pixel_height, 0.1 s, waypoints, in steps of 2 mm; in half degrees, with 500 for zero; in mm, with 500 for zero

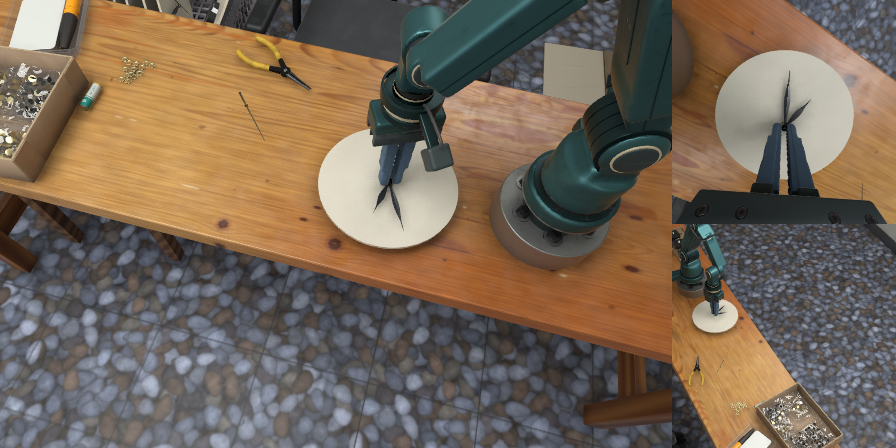R 96 532 350, 0 100 0, -98 0 -18, 7. Camera 1293, 3 89 46, 100 -4 0

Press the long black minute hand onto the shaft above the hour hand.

R390173382500501500502
